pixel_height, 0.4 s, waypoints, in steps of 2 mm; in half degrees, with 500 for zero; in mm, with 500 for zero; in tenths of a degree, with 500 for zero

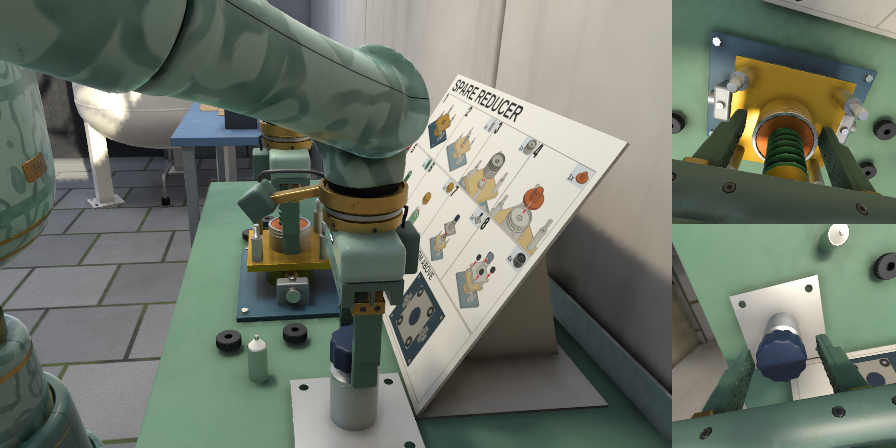R 23 283 402, 0 100 -1, -12 1 99, 64. L -57 290 671, 0 100 0, 12 0 -99, 73. Base. Camera 1225, 1 38 92, 100 -2 0

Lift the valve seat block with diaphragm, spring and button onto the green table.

R310258507500500500500 L289231468500500500472 B500500500
